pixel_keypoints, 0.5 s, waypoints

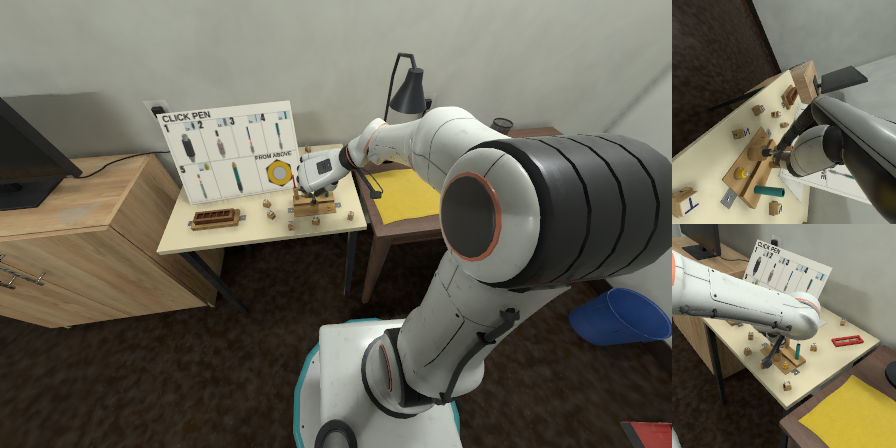R -74 -101 742, -21 18 96, -95 19 -24, 0, tips 22 55 177, 23 78 178, 9 62 97, -14 58 86, -30 57 78. Base. Camera 605, 0 -62 -78

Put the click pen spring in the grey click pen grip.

R481434502t500499500i500499500m500500500r500500500l501500500 B500500500
